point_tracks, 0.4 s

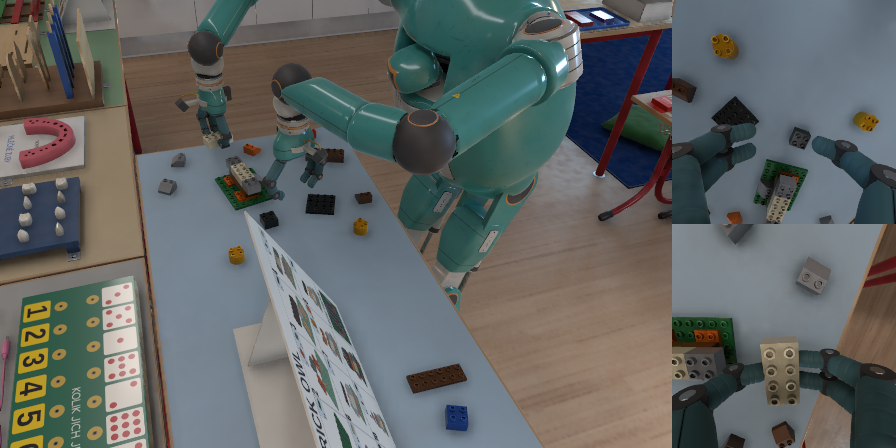R -287 -199 1367, -3 76 65, -56 -55 62, 26, tips 0 -24 129, 12 19 130, -12 19 130. L -85 -70 1153, -3 76 65, -71 44 -54, 56, tips 0 37 135, 12 -36 136, -12 -36 136. Base. Camera 804, 3 -76 -65
0: (210.6, 95.4, 1.289)
1: (220.5, 144.9, 1.353)
2: (212.4, 136.2, 1.381)
3: (0.000, -0.024, 0.129)
4: (0.012, 0.019, 0.130)
5: (-0.012, 0.019, 0.130)
10: (292.5, 138.3, 1.075)
11: (279.2, 196.2, 1.133)
12: (307.2, 181.1, 1.174)
13: (0.000, 0.037, 0.135)
14: (0.012, -0.036, 0.136)
15: (-0.012, -0.036, 0.136)
base: (0.000, 0.000, 0.000)

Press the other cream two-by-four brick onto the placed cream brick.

0: (221.2, 101.3, 1.242)
1: (232.7, 148.8, 1.317)
2: (220.7, 146.3, 1.324)
3: (0.000, -0.007, 0.120)
4: (0.012, 0.004, 0.123)
5: (-0.012, 0.005, 0.123)
10: (292.6, 138.3, 1.075)
11: (279.3, 196.3, 1.133)
12: (307.3, 181.1, 1.174)
15: (-0.012, -0.036, 0.135)
